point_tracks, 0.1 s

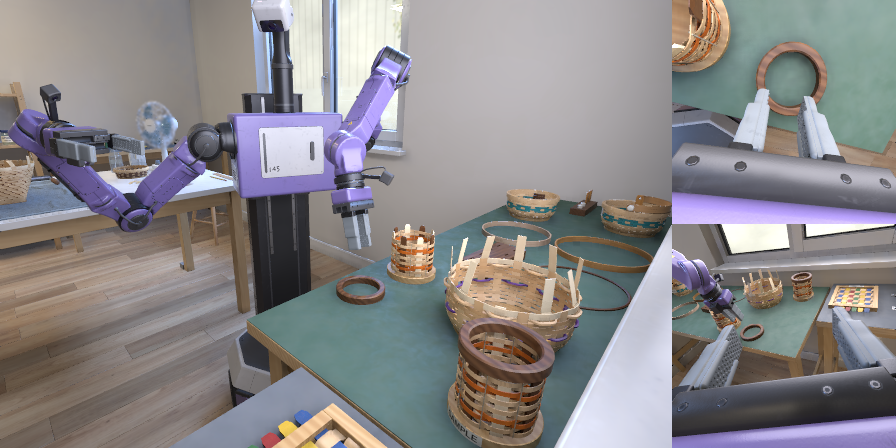R -416 -139 684, 93 23 -29, -35 29 -89, 94. L 53 43 814, 16 99 3, -60 12 -79, 32. Base. Camera 400, 0 -95 -31
0: (68.2, 138.8, 0.719)
1: (139.1, 146.1, 0.735)
2: (85.0, 152.7, 0.633)
10: (350.2, 189.0, 0.811)
11: (352.1, 243.9, 0.794)
12: (364.9, 240.1, 0.835)
base: (0.000, 0.000, 0.000)

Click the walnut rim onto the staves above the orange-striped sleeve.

0: (68.3, 138.7, 0.719)
1: (139.2, 146.0, 0.735)
2: (85.2, 152.7, 0.634)
10: (346.1, 195.1, 0.811)
11: (345.0, 250.1, 0.791)
12: (361.9, 246.9, 0.825)
